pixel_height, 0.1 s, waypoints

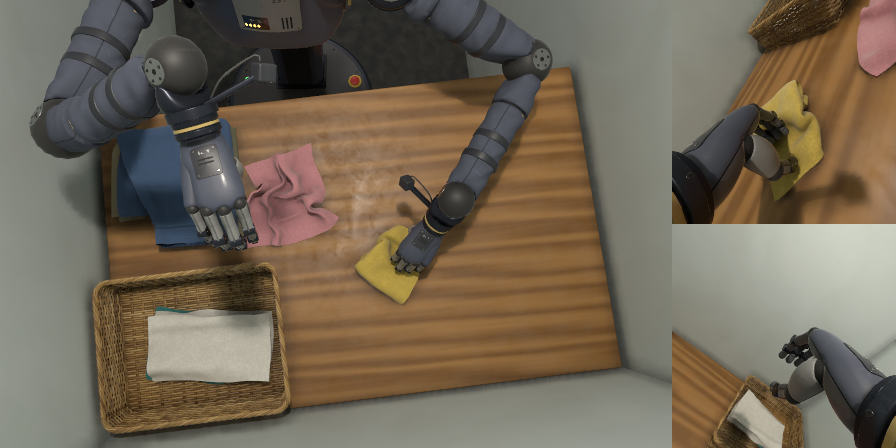R -127 687 69, 14 87 -48, 24 -50 -83, 40, tips 15 19 124, 21 74 126, 4 74 126, -12 75 122, -27 76 109. L 164 1149 54, -3 100 -5, 56 5 83, 39, tips 15 -20 124, 21 -74 125, 4 -74 125, -13 -71 122, -27 -72 109. Base. Camera 1169, 0 100 10, 100 0 0

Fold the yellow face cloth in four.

R245221482500500500501t500499500i500500500m500500500l501500500 L404246017501500500509t500504501i500497500m500497500r500492500l500492500 B500500500
